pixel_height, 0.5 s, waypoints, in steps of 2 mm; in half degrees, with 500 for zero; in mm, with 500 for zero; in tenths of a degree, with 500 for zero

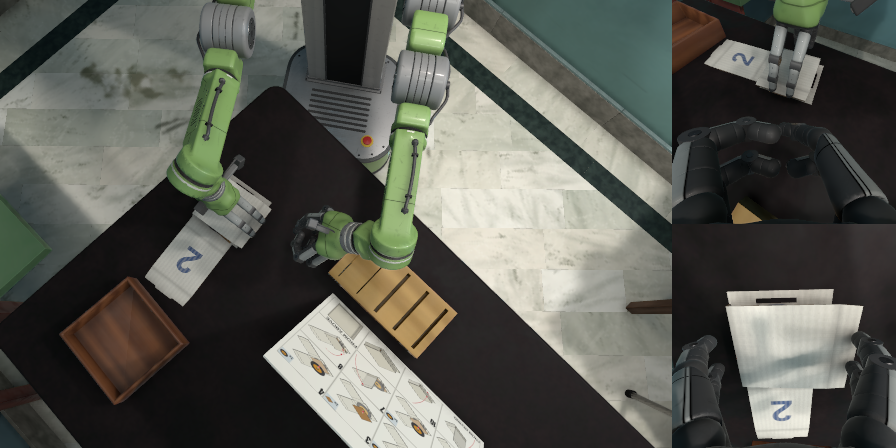R -237 1062 252, 2 100 -1, 81 -2 -58, 126, tips 18 -81 142, 18 81 142, -18 81 142, -18 -81 143. L -72 1000 182, -70 68 20, 27 0 96, 0, tips 0 0 147, 18 -11 108, -18 -11 108, -18 11 108. Base. Camera 1951, 1 98 19, 100 -1 0

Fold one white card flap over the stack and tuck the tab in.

R227205444500500500500t500500500i500500500m500500501r500500500 L298230475500500500500t500500500i500500500m500500501r500500500 B500500500
